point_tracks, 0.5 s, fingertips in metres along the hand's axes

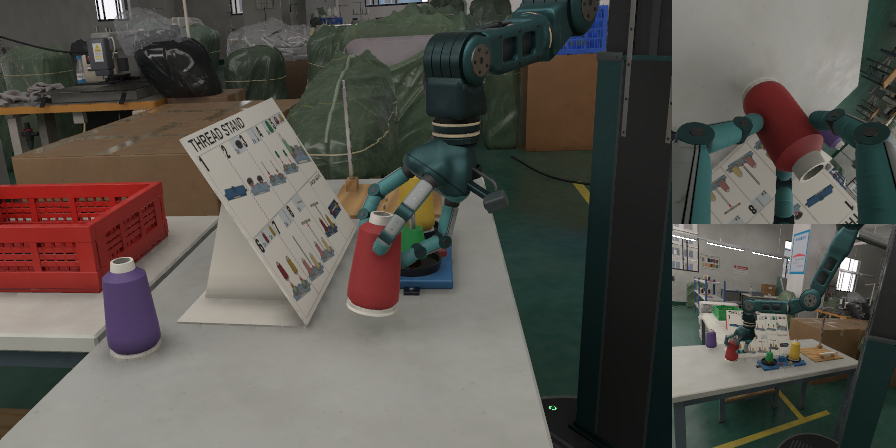R 64 25 838, -59 80 8, -77 -53 -36, 55, tips 0 -33 151, 33 19 152, -32 18 152. Base. Camera 1145, -6 -95 -30
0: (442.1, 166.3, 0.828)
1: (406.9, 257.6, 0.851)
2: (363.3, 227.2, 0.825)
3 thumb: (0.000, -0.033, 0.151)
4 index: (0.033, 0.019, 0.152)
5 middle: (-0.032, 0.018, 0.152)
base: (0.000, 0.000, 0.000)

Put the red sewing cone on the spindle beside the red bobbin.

0: (446.1, 110.0, 0.903)
1: (411.9, 192.7, 0.898)
2: (388.6, 166.7, 0.861)
3 thumb: (0.000, -0.031, 0.151)
4 index: (0.019, 0.016, 0.149)
5 middle: (-0.019, 0.016, 0.148)
